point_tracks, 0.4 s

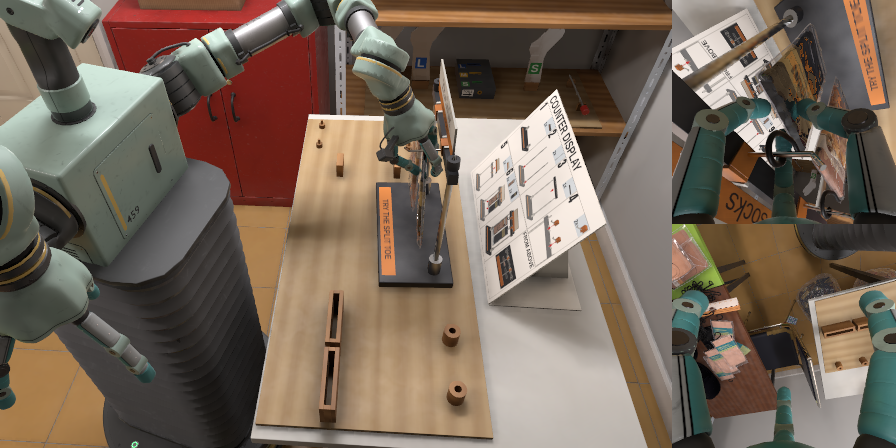R -282 140 577, 2 68 73, 75 -49 44, 142, tips 0 -82 147, 71 41 147, -71 41 147. L 177 -115 1009, 44 63 65, -90 27 34, 29, tips 0 23 147, 20 -12 147, -20 -11 147. Base. Camera 1730, -2 -68 -73
0: (31.5, 285.1, 0.489)
1: (4.3, 395.9, 0.541)
2: (146.6, 308.2, 0.612)
3: (0.000, -0.082, 0.147)
4: (0.071, 0.041, 0.147)
5: (-0.071, 0.041, 0.147)
10: (404.4, 116.9, 0.932)
11: (414.0, 167.8, 1.018)
12: (438.5, 159.8, 1.001)
13: (0.000, 0.023, 0.147)
14: (0.020, -0.012, 0.147)
15: (-0.020, -0.011, 0.147)
base: (0.000, 0.000, 0.000)

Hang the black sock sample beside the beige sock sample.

0: (31.2, 285.0, 0.489)
1: (4.2, 395.8, 0.541)
2: (146.4, 308.1, 0.612)
10: (400.3, 116.6, 0.932)
11: (410.2, 167.5, 1.018)
12: (434.7, 159.5, 1.001)
15: (-0.019, -0.011, 0.147)
